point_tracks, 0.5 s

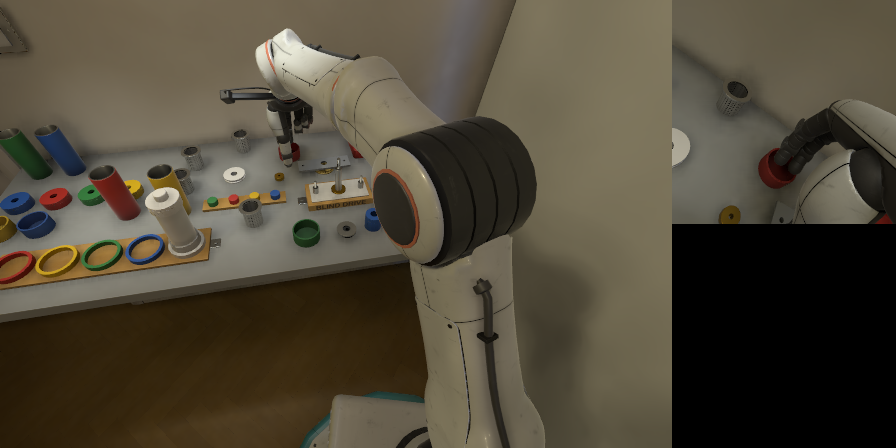R -128 -194 819, 0 67 74, -18 -73 66, 74, tips 21 19 177, 34 114 178, 9 114 178, -14 57 94, -30 55 84. Base. Camera 556, 0 -67 -74
0: (278.7, 102.5, 0.729)
1: (286.5, 158.0, 0.788)
2: (283.8, 136.8, 0.850)
3: (0.021, 0.019, 0.177)
4: (0.034, 0.114, 0.178)
5: (0.009, 0.114, 0.178)
6: (-0.014, 0.057, 0.094)
7: (-0.030, 0.055, 0.084)
base: (0.000, 0.000, 0.000)

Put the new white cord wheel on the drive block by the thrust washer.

0: (228.3, 113.7, 0.730)
1: (239.8, 168.3, 0.789)
2: (240.3, 146.2, 0.850)
3: (0.021, 0.018, 0.177)
4: (0.033, 0.114, 0.178)
